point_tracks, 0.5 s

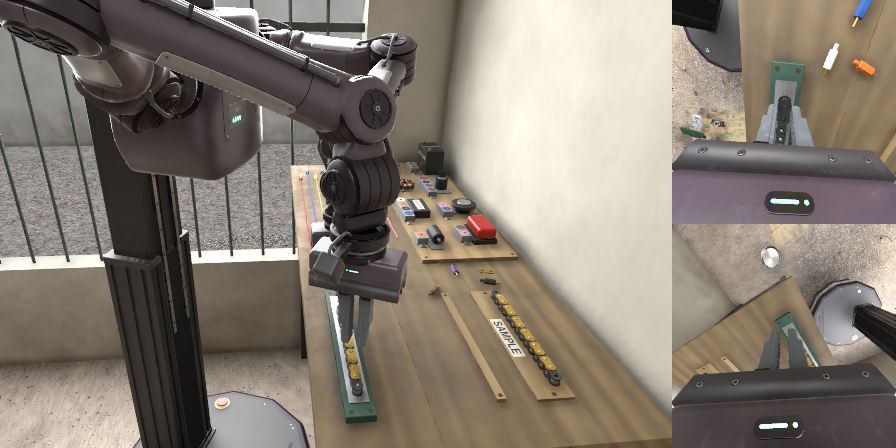R 24 140 637, -2 90 44, -95 -16 28, 10. L 7 113 971, -3 90 44, 99 -3 12, 17. Base. Camera 596, 2 -90 -44
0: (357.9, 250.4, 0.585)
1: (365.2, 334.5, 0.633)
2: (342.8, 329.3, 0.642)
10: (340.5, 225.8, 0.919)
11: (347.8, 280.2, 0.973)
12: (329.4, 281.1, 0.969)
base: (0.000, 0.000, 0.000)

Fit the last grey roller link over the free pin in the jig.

0: (357.9, 250.4, 0.585)
1: (365.2, 334.5, 0.633)
2: (342.8, 329.2, 0.642)
10: (340.6, 230.0, 0.919)
11: (343.7, 284.3, 0.973)
12: (333.6, 284.7, 0.971)
